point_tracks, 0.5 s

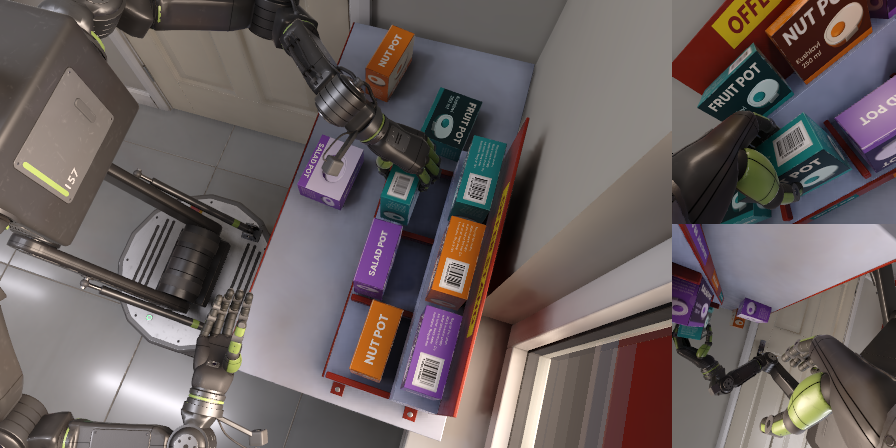R -156 148 874, 36 -88 -30, -10 -36 93, 80, tips 15 -1 124, 21 93 125, 4 94 125, -12 95 122, -27 92 108. L 130 -82 972, 16 36 92, -92 -27 27, 51, tips 14 -13 124, 21 -78 125, 4 -79 125, -12 -80 122, -27 -84 109. Base. Camera 1030, -6 -33 -94
0: (221.1, 368.9, 0.911)
1: (239.7, 327.7, 0.828)
2: (243.8, 296.9, 0.920)
3: (0.015, -0.001, 0.124)
4: (0.021, 0.093, 0.125)
5: (0.004, 0.094, 0.125)
6: (-0.012, 0.095, 0.122)
7: (-0.027, 0.092, 0.108)
10: (402.2, 146.5, 0.862)
11: (387.0, 174.0, 0.982)
12: (423.6, 183.3, 0.963)
13: (0.014, -0.013, 0.124)
14: (0.021, -0.078, 0.125)
15: (0.004, -0.079, 0.125)
16: (-0.012, -0.080, 0.122)
17: (-0.027, -0.084, 0.109)
base: (0.000, 0.000, 0.000)

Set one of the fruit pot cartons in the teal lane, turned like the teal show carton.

0: (221.1, 368.9, 0.911)
1: (239.6, 327.7, 0.828)
2: (243.8, 296.9, 0.920)
3: (0.015, 0.000, 0.124)
4: (0.021, 0.094, 0.125)
7: (-0.028, 0.095, 0.106)
10: (404.1, 149.4, 0.865)
11: (392.3, 176.6, 0.983)
12: (421.3, 183.6, 0.969)
13: (0.015, -0.028, 0.123)
14: (0.021, -0.069, 0.124)
15: (0.004, -0.074, 0.124)
16: (-0.012, -0.078, 0.122)
17: (-0.028, -0.084, 0.109)
